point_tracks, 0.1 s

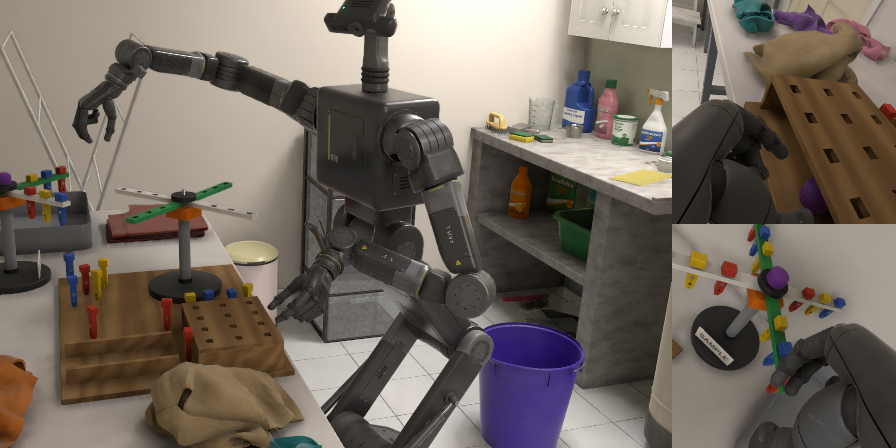R -594 -217 1971, -3 95 30, -85 13 -51, 31, tips 15 24 124, 23 69 125, 6 69 125, -10 40 66, -21 39 60. L -122 181 1644, -82 57 -9, -31 -30 90, 31, tips 15 -15 124, 15 -78 126, 6 -44 75, -10 -40 67, -22 -39 59. Base. Camera 1542, 4 -95 -30
0: (93.8, 87.5, 1.934)
1: (106.7, 135.1, 1.983)
2: (86.3, 136.6, 1.958)
3: (0.015, 0.024, 0.124)
4: (0.023, 0.069, 0.125)
5: (0.006, 0.069, 0.125)
6: (-0.010, 0.040, 0.066)
7: (-0.021, 0.039, 0.060)
10: (323.8, 277.1, 1.655)
11: (273.6, 305.4, 1.667)
12: (279.6, 315.2, 1.621)
13: (0.015, -0.015, 0.124)
14: (0.015, -0.078, 0.126)
15: (0.006, -0.044, 0.075)
16: (-0.010, -0.040, 0.067)
17: (-0.022, -0.039, 0.059)
base: (0.000, 0.000, 0.000)

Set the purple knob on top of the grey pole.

0: (93.5, 87.5, 1.935)
1: (106.5, 135.1, 1.984)
2: (86.1, 136.6, 1.958)
3: (0.015, 0.023, 0.124)
4: (0.024, 0.068, 0.125)
10: (322.6, 278.6, 1.655)
11: (272.5, 307.1, 1.667)
12: (278.6, 317.0, 1.621)
13: (0.016, -0.015, 0.124)
15: (0.006, -0.043, 0.075)
17: (-0.021, -0.039, 0.059)
